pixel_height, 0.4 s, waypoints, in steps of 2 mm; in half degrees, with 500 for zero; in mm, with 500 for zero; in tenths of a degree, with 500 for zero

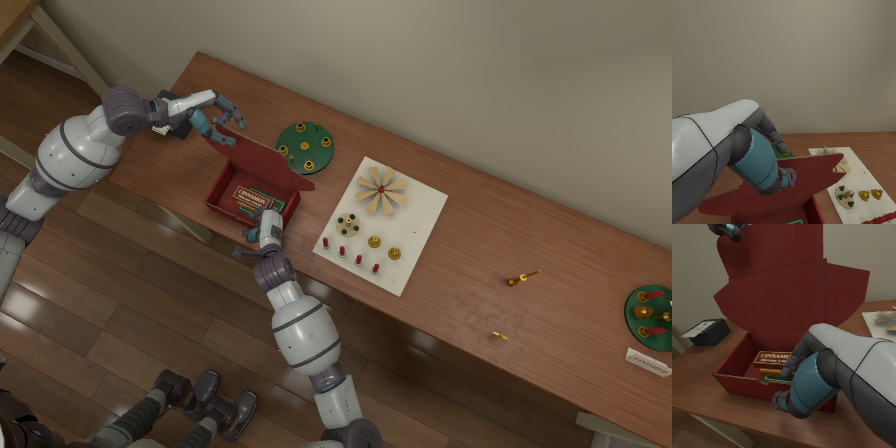R -249 1181 365, -61 74 30, 44 0 90, 14, tips 21 34 153, 23 82 155, 8 54 93. L -258 957 537, 64 70 -31, -44 0 -90, 16, tips 22 -33 153, 23 -83 155, 9 -55 93. Base. Camera 2057, 0 96 29, 100 0 0

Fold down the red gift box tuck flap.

R249222435500500500501t500501500i500500500m500500500 L235133547500500500499t500500500i500501500m499500500
